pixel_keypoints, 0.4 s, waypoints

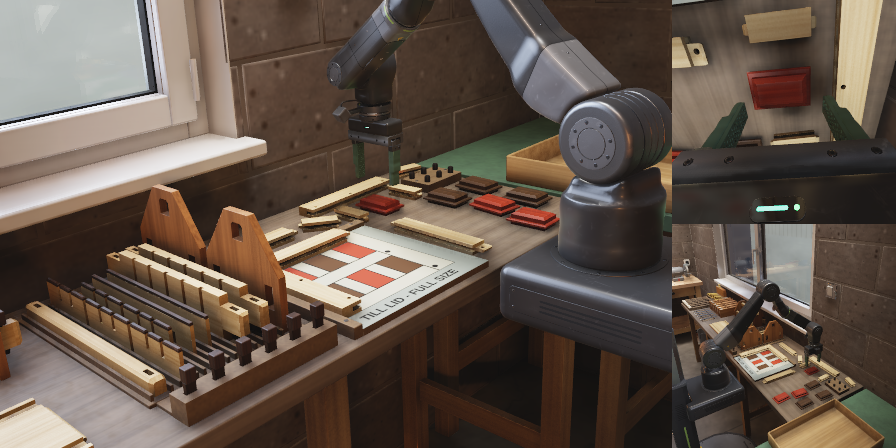R 85 -101 1653, 6 94 34, -70 -21 68, 85. Base. Camera 1359, -6 -94 -35

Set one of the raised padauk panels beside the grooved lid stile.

R539376508 B500500500
